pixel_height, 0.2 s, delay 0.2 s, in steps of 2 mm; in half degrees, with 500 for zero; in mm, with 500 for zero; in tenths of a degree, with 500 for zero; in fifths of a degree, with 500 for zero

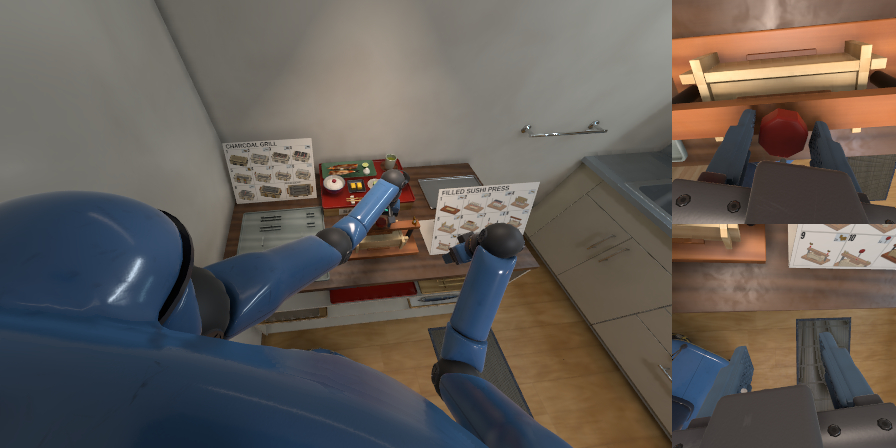R 375 612 327, 12 93 34, 94 -21 25, 64. L 183 729 539, 0 100 0, 99 0 -17, 53. Base. Head 24 54. Camera 1716, 0 81 59, 100 0 0

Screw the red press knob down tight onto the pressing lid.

L380221494500391499500 B500500500
